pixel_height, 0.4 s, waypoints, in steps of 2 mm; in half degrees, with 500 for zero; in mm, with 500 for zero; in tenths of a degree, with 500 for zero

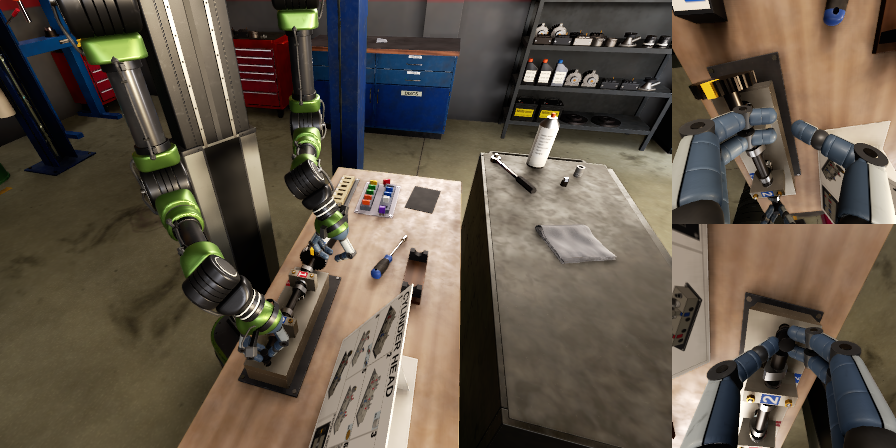R -171 681 421, -4 100 -1, -100 -4 -6, 7, tips 0 -12 145, 12 13 147, -12 11 146. L -25 646 671, 0 100 0, 85 0 -53, 14, tips 0 16 130, 12 -16 131, -12 -14 130. Base. Camera 1599, -2 62 79, 100 2 0

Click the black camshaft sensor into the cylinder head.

R266353453499500502493t500510496i500491496m500493497 L332258476500500500499t500500500i500500500m500500500 B500500500
